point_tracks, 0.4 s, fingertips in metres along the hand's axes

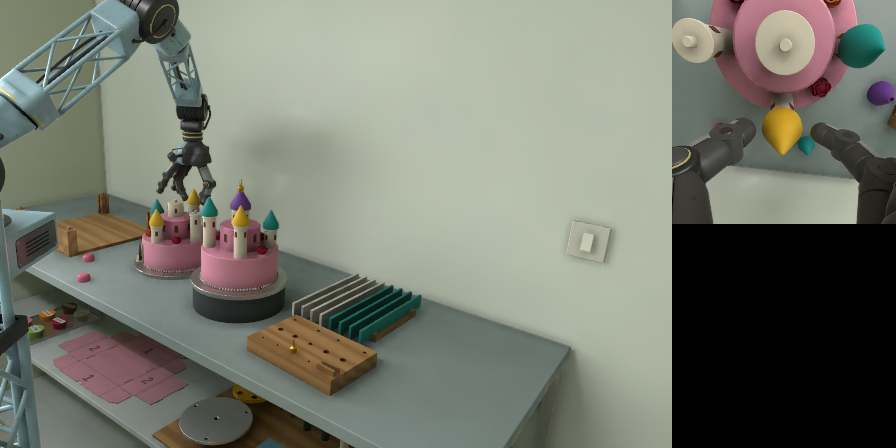R -447 -87 1731, -7 95 30, -86 -21 46, 54, tips 0 -40 175, 30 115 165, 0 37 178, -30 114 166. Base. Camera 658, 6 -95 -29
0: (192.1, 157.5, 1.695)
1: (201.4, 197.4, 1.714)
2: (184.0, 193.0, 1.748)
3 thumb: (0.000, -0.040, 0.175)
4 index: (0.030, 0.115, 0.165)
5 middle: (0.000, 0.037, 0.178)
6 ring: (-0.030, 0.114, 0.166)
base: (0.000, 0.000, 0.000)

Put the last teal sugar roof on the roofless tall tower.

0: (192.1, 143.4, 1.684)
1: (201.4, 183.7, 1.703)
2: (184.1, 179.7, 1.737)
3 thumb: (0.000, -0.040, 0.176)
4 index: (0.030, 0.124, 0.157)
6 ring: (-0.030, 0.124, 0.157)
